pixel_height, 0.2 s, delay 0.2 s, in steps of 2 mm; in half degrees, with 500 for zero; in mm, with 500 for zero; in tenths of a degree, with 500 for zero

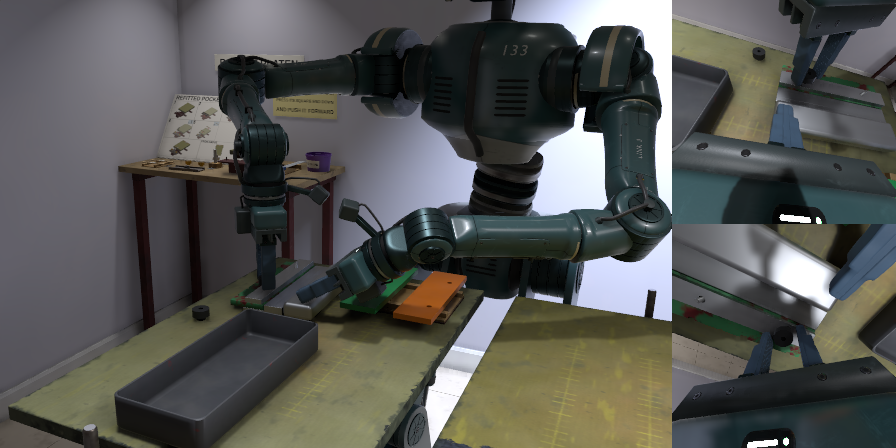R -106 348 953, 0 100 1, 27 1 -96, 34. L -40 352 895, -80 52 30, 36 2 93, 0. Base. Camera 1271, 0 26 96, 100 -1 0

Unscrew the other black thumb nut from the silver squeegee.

R264278460500610500500 L309308447499500493500 B500500500
